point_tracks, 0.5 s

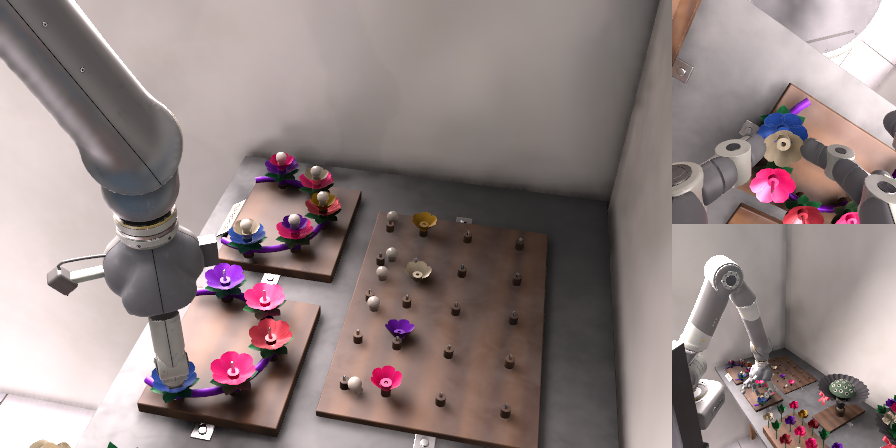R -185 143 915, -1 78 63, -29 -60 74, 30, tips 0 -28 176, 30 94 176, 0 25 178, -30 94 176. Base. Camera 1565, 0 -79 -61
0: (154.7, 271.5, 0.840)
1: (171.7, 367.8, 0.897)
2: (165.5, 335.5, 0.934)
3: (0.000, -0.028, 0.176)
4: (0.030, 0.094, 0.176)
5: (0.000, 0.025, 0.178)
6: (-0.030, 0.094, 0.176)
base: (0.000, 0.000, 0.000)

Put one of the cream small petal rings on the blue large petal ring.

0: (156.2, 278.9, 0.846)
1: (172.1, 369.1, 0.909)
2: (167.8, 346.5, 0.935)
3: (0.000, -0.023, 0.174)
5: (0.000, 0.017, 0.175)
